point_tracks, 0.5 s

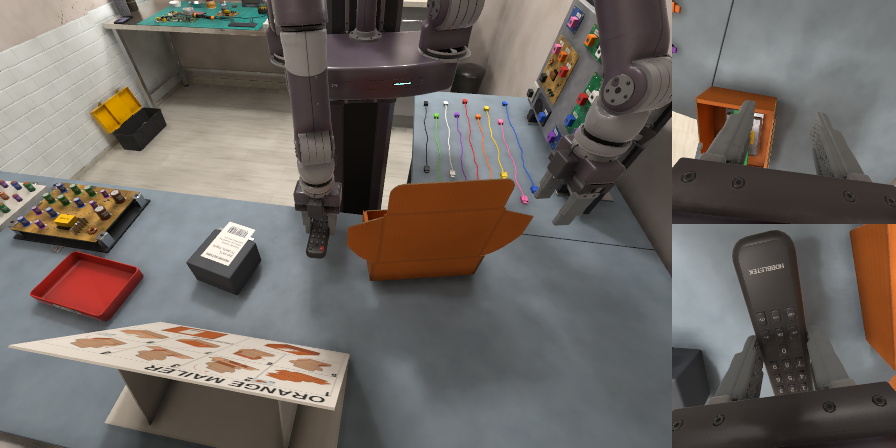R -36 7 737, 1 67 74, 99 8 -9, 45. L 404 -35 583, 1 66 75, 6 75 -66, 58. Base. Camera 659, -2 -66 -75
0: (316.7, 187.5, 0.648)
1: (306.0, 224.9, 0.740)
2: (333.5, 227.0, 0.734)
10: (591.5, 150.6, 0.492)
11: (564.1, 220.0, 0.557)
12: (542.2, 190.0, 0.608)
base: (0.000, 0.000, 0.000)

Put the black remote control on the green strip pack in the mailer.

0: (351.2, 178.8, 0.650)
1: (339.0, 223.1, 0.729)
2: (360.4, 213.5, 0.749)
10: (591.4, 150.2, 0.492)
11: (564.0, 219.7, 0.557)
12: (542.1, 189.7, 0.608)
